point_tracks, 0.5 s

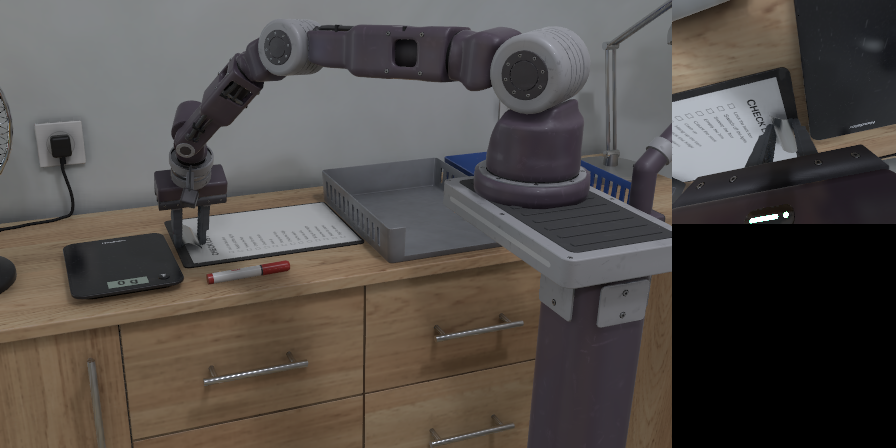R -254 23 1432, -14 69 71, -94 13 -31, 29. Camera 556, 0 -93 -36
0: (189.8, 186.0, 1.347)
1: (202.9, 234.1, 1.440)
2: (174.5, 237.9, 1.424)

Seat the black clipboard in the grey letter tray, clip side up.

0: (184.4, 159.4, 1.323)
1: (190.4, 210.6, 1.412)
2: (178.7, 212.2, 1.406)
